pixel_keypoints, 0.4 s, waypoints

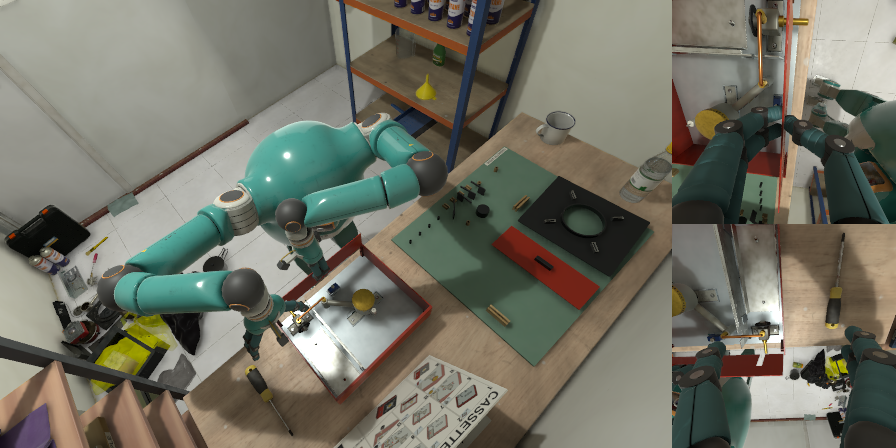R -131 241 795, 12 55 83, -75 60 -29, 126, tips 0 -75 145, 12 74 147, -12 74 147. L -52 124 927, 18 61 77, -63 -53 56, 0, tips 0 6 144, 12 -6 146, -12 -6 146. Base. Camera 972, -13 -54 -83

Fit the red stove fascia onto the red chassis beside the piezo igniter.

R427629500t500500500i500500500m500500500 L468533503477565504482572504t500470479i500525485m500527484 B500500500
